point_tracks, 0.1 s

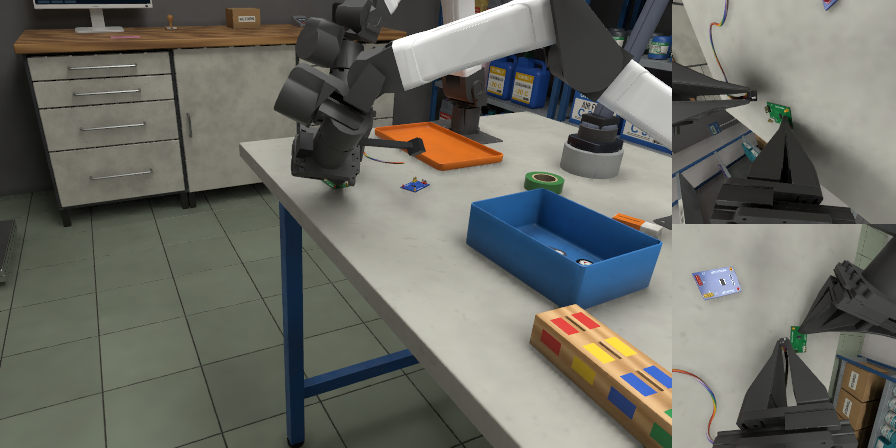R 36 -118 881, -10 99 -2, -65 -8 -75, 9. L 6 -71 860, -28 34 90, -1 93 -36, 0. Camera 326, 2 -90 -44
0: (362.9, 83.4, 0.884)
1: (361.2, 154.9, 0.892)
2: (350.7, 151.8, 0.870)
10: (362.8, 145.9, 0.752)
11: (338.7, 185.7, 0.856)
12: (338.8, 174.8, 0.863)

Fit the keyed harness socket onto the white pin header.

0: (365.4, 81.3, 0.882)
1: (355.9, 152.1, 0.888)
2: (350.3, 149.4, 0.871)
10: (362.8, 145.8, 0.752)
11: (338.7, 185.7, 0.856)
12: (338.8, 174.8, 0.863)
